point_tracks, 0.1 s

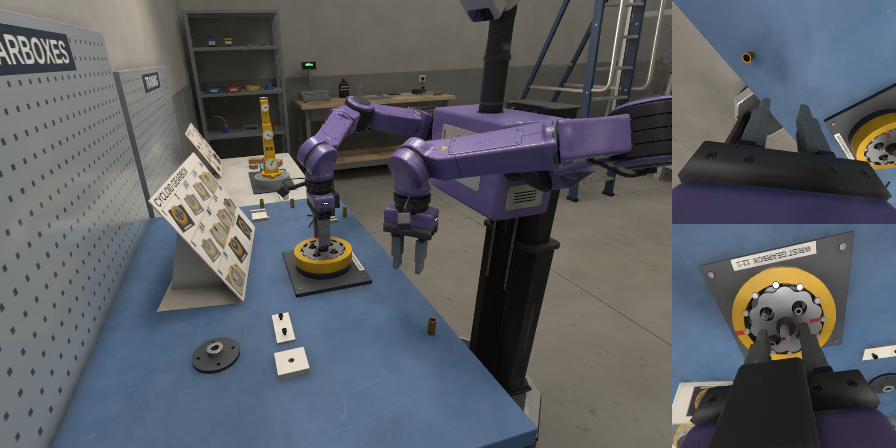R -36 33 960, 3 91 41, 28 38 -88, 40. L 148 81 768, 3 91 41, -87 -17 46, 36. Base. Camera 514, -3 -91 -41
0: (318.7, 191.2, 0.911)
1: (318.2, 231.1, 0.986)
2: (324.0, 240.8, 0.933)
10: (410.4, 208.1, 0.719)
11: (394.5, 259.7, 0.781)
12: (420.8, 265.8, 0.755)
base: (0.000, 0.000, 0.000)

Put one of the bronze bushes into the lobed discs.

0: (318.4, 168.7, 0.892)
1: (318.0, 211.0, 0.968)
2: (323.8, 219.8, 0.915)
10: (429.9, 233.5, 0.685)
11: (411.6, 285.4, 0.746)
12: (439.7, 292.7, 0.721)
base: (0.000, 0.000, 0.001)
